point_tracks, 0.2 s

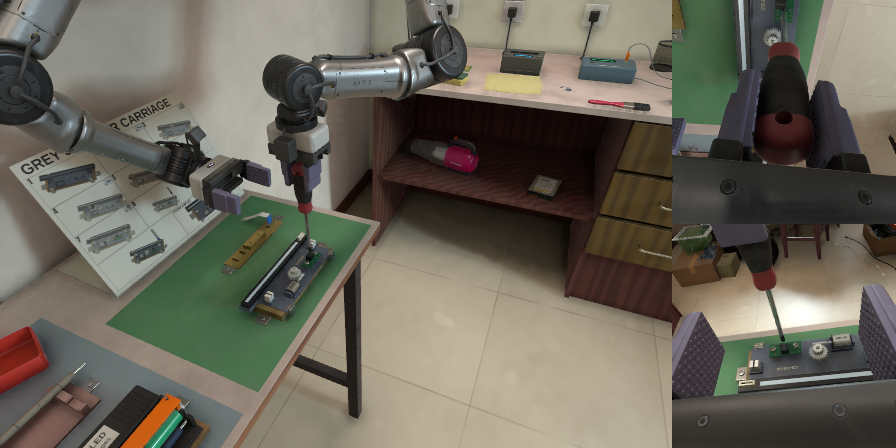R -163 -65 822, 90 30 -31, -43 55 -72, 94. L -60 -82 781, 4 80 60, 86 28 -43, 32. Base. Camera 621, -4 -80 -60
0: (197.7, 172.0, 0.860)
1: (265.1, 174.7, 0.863)
2: (230.7, 204.3, 0.782)
10: (294.9, 113.8, 0.710)
11: (313.7, 180.8, 0.770)
12: (289.7, 174.1, 0.793)
base: (0.000, 0.000, 0.000)

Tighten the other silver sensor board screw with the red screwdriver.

0: (197.6, 172.1, 0.860)
1: (264.9, 174.6, 0.863)
2: (230.5, 204.3, 0.782)
10: (292.9, 116.2, 0.705)
11: (305.3, 179.8, 0.776)
12: (294.1, 179.9, 0.777)
